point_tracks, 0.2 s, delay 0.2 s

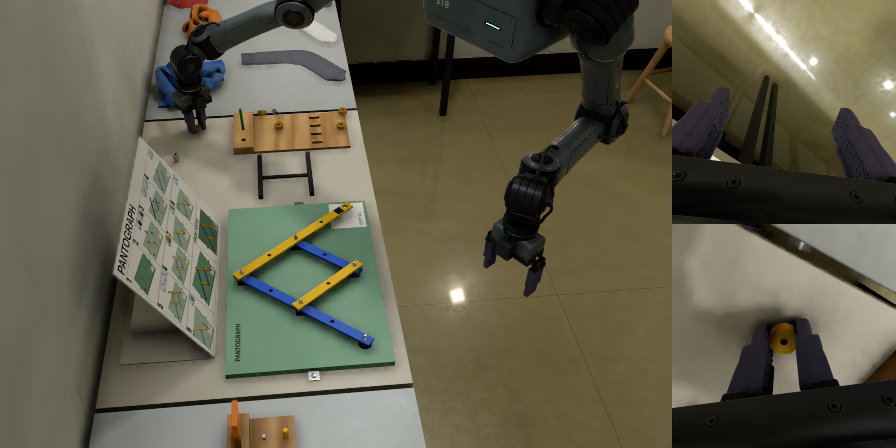R -394 -276 2090, 1 74 67, 75 -45 49, 24. L 354 103 1504, 0 74 67, 65 51 -56, 94. Base. Camera 1220, 0 -74 -67
0: (189.9, 88.9, 2.009)
1: (189.2, 128.4, 2.080)
2: (202.2, 122.5, 2.101)
10: (518.3, 230.3, 1.423)
11: (531.1, 289.1, 1.472)
12: (487.2, 258.4, 1.536)
base: (0.000, 0.000, 0.000)

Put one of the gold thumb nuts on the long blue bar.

0: (189.1, 79.3, 1.980)
1: (191.9, 118.2, 2.056)
2: (197.9, 115.4, 2.066)
